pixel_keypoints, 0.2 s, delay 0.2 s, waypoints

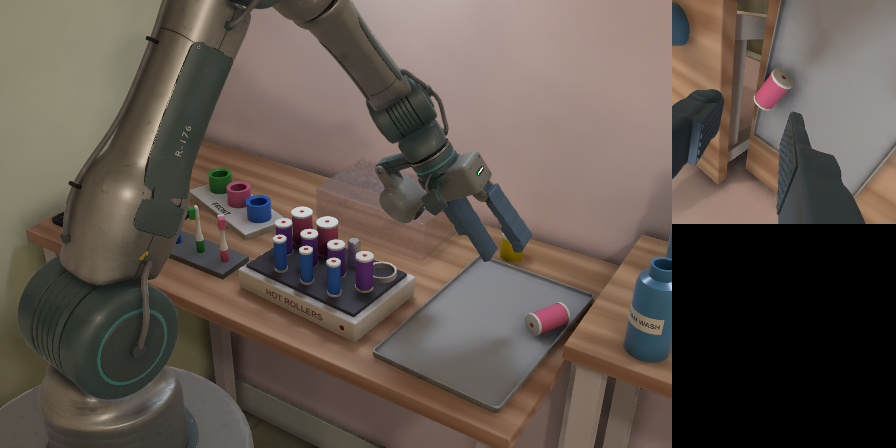R 225 35 1213, 55 78 30, -65 17 74, 48. Base. Camera 780, -2 -86 -51

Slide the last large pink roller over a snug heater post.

R648466494699565503665556508 B500499500
